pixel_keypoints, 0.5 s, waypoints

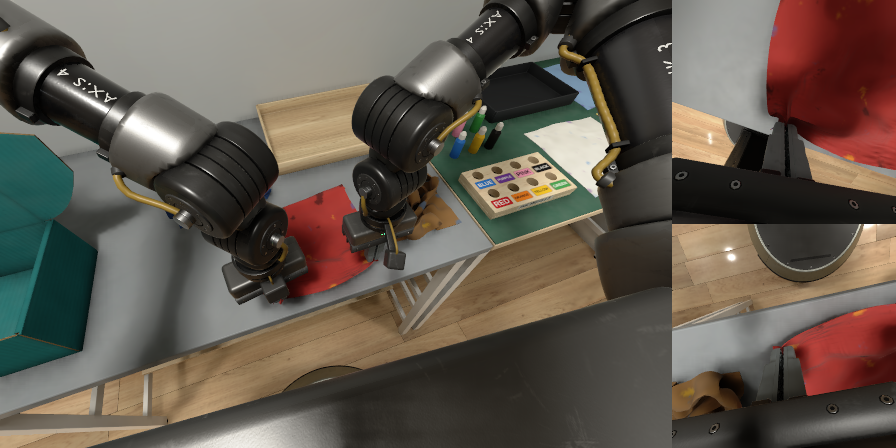R 69 57 537, 0 58 82, -94 28 -20, 2. L -102 122 492, 1 57 82, 88 -39 27, 2. Base. Head -14 55. Camera 514, 0 -57 -82

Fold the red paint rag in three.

R527409409528483423514490419 L394468403426536420410546416 B500500500
